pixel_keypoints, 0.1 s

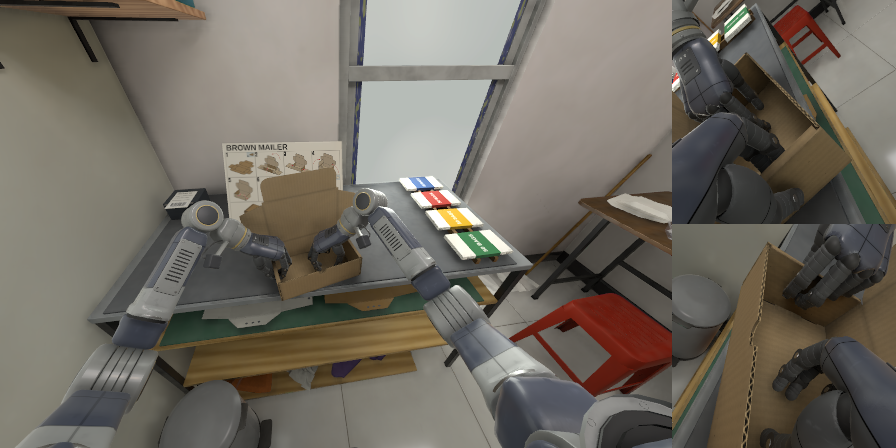R -25 123 670, 1 79 62, -100 4 -2, 35, tips 15 22 124, 24 72 125, 6 72 125, -10 41 66, -22 39 59. L -161 138 615, 6 78 63, -98 17 -11, 3, tips 18 -36 124, 23 -56 124, 5 -53 123, -10 -44 55, -22 -42 50. Base. Camera 1354, 0 -79 -62

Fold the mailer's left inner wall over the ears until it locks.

R489515501498559501483560501t500500500i500499501m501499500r500500500l500500500 L429526504438574503444573502t500471487i498514494m500509496r500500501l500500500 B516450518
